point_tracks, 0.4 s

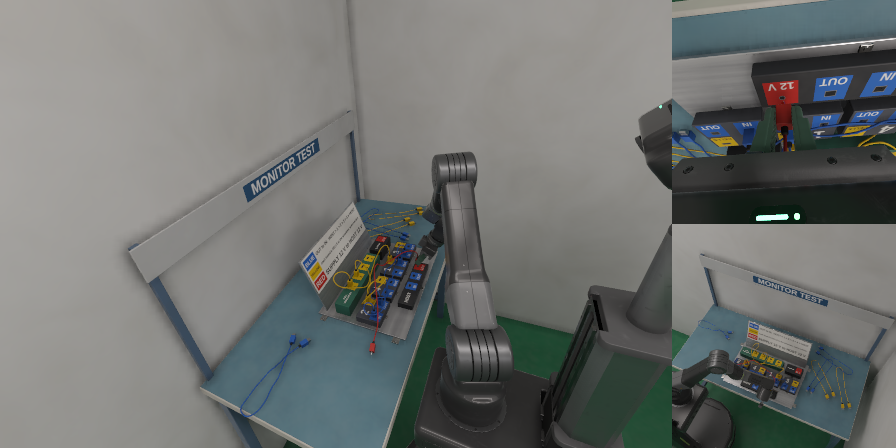R 343 149 1299, -30 68 67, -45 51 -73, 17. Base. Camera 920, -13 -84 -52
0: (433.2, 240.5, 1.219)
1: (419.4, 256.6, 1.313)
2: (417.1, 261.9, 1.286)
base: (0.000, 0.000, 0.000)

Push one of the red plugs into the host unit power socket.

0: (433.0, 243.3, 1.227)
1: (418.8, 260.3, 1.314)
2: (417.5, 263.2, 1.299)
